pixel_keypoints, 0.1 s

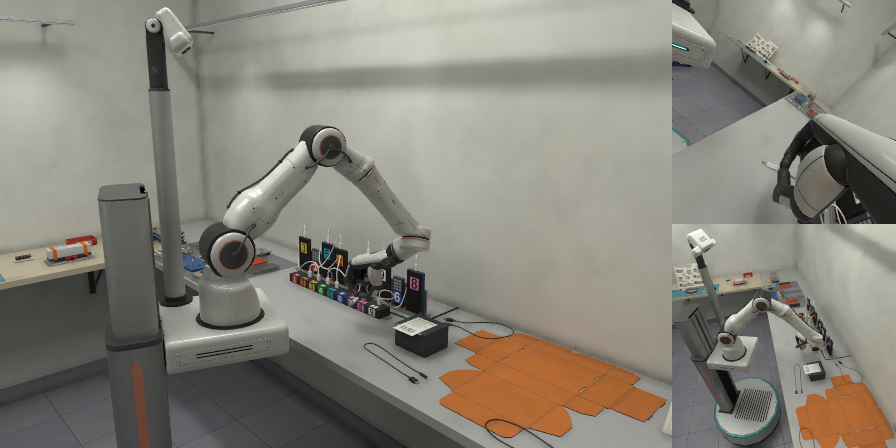R 73 237 1731, -18 92 34, -75 -35 56, 0, tips 24 56 155, 27 75 157, 10 64 89, -14 61 79, -31 60 72. Base. Camera 1538, -1 -97 -24

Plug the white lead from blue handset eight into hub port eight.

R530556489523603501518598499t501509496i502491495m500500500r500500500l501500500 B500500500
